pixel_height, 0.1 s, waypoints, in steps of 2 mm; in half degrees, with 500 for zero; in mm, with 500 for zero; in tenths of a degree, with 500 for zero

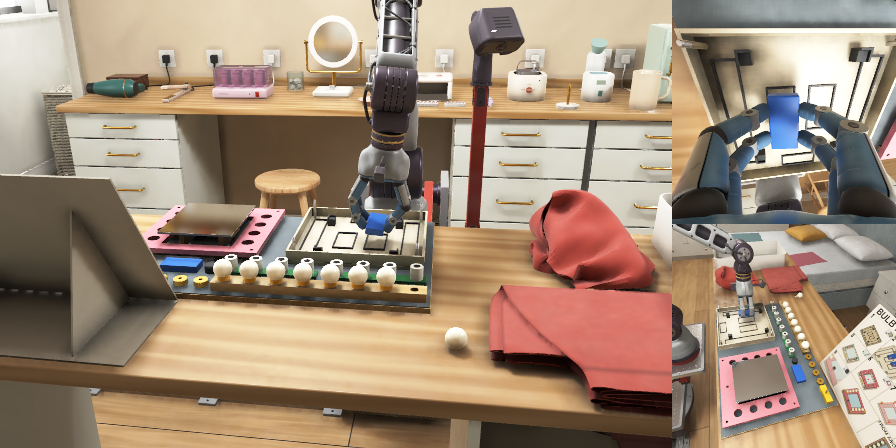R 69 446 1136, -11 99 7, -98 -12 15, 29, tips 18 -22 146, 18 23 146, -18 22 146, -18 -22 146. Base. Camera 1314, -1 37 93, 100 2 0

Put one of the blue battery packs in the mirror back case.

R376227425500498500486t500513496i500481493m500481493r500518494 B500500500
